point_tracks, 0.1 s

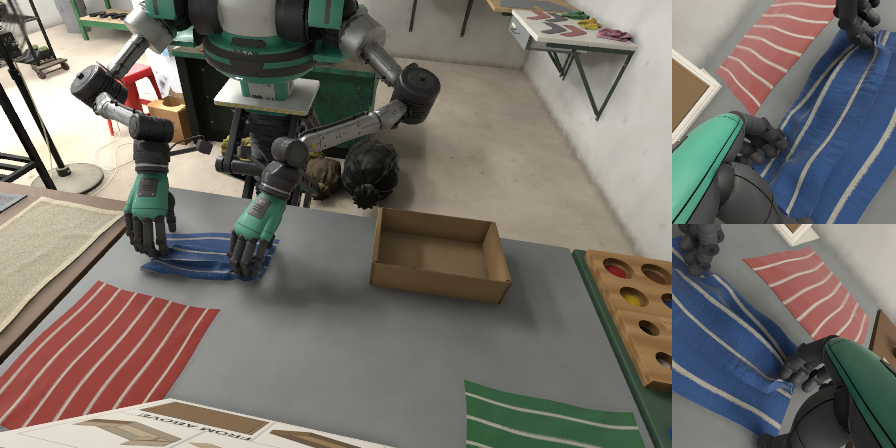R -352 30 775, -6 77 64, 7 64 -76, 60, tips 15 10 125, 21 84 125, 4 86 125, -12 84 122, -28 86 109. L -165 64 752, -5 77 64, 53 -52 67, 71, tips 15 -3 124, 21 -89 125, 4 -90 125, -12 -89 122, -27 -91 109. Base. Camera 1357, 5 -76 -65
0: (151.7, 190.2, 0.698)
1: (171.5, 225.2, 0.806)
2: (160.7, 251.0, 0.745)
3: (0.015, 0.010, 0.125)
4: (0.021, 0.084, 0.125)
5: (0.004, 0.086, 0.125)
6: (-0.012, 0.084, 0.122)
7: (-0.028, 0.086, 0.109)
10: (247.8, 207.2, 0.676)
11: (268.2, 242.0, 0.783)
12: (237.5, 267.8, 0.722)
13: (0.015, -0.003, 0.124)
14: (0.021, -0.089, 0.125)
15: (0.004, -0.090, 0.125)
16: (-0.012, -0.089, 0.122)
17: (-0.027, -0.091, 0.109)
base: (0.000, 0.000, 0.000)

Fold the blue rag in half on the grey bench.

0: (152.8, 189.9, 0.701)
1: (172.4, 224.9, 0.808)
2: (161.7, 250.1, 0.748)
3: (0.015, 0.010, 0.124)
4: (0.021, 0.083, 0.126)
5: (0.004, 0.083, 0.125)
6: (-0.012, 0.083, 0.122)
7: (-0.027, 0.086, 0.109)
10: (248.8, 206.8, 0.679)
11: (267.4, 242.8, 0.783)
12: (240.6, 265.4, 0.729)
13: (0.015, -0.010, 0.125)
14: (0.021, -0.084, 0.125)
15: (0.004, -0.087, 0.125)
16: (-0.012, -0.083, 0.122)
17: (-0.027, -0.085, 0.109)
